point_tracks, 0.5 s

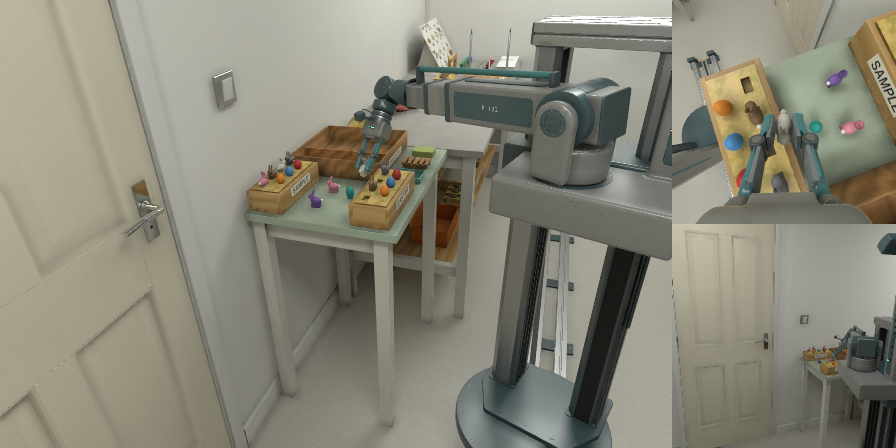R 83 -171 1420, -32 94 5, -75 -29 60, 22. Base. Camera 680, -7 -87 -49
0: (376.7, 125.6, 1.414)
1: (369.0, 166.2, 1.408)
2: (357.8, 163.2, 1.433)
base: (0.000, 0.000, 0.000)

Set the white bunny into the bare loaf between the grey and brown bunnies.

0: (385.7, 128.9, 1.456)
1: (380.2, 166.3, 1.429)
2: (373.8, 165.7, 1.436)
